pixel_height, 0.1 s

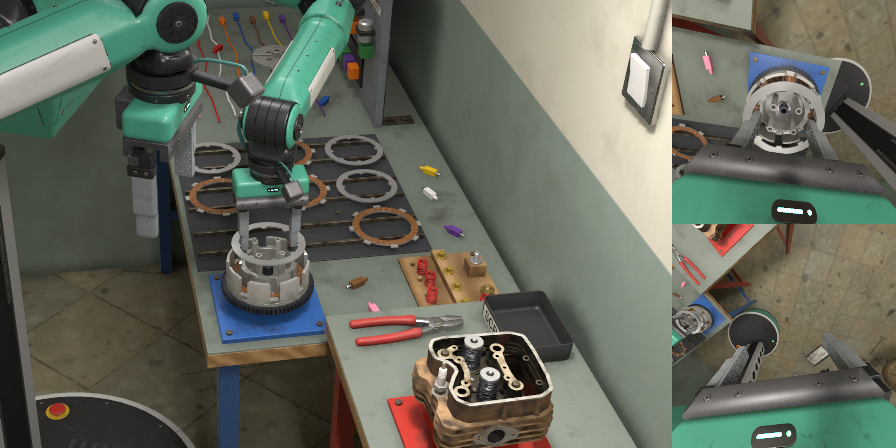R -141 636 978, 0 100 0, -20 0 -98, 110. L -50 1008 1434, 0 100 -1, -98 0 -22, 66. Base. Camera 1138, 3 56 83, 100 -5 0

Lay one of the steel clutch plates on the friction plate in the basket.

R166193502500500500500 L267245117500500500503 B500500500
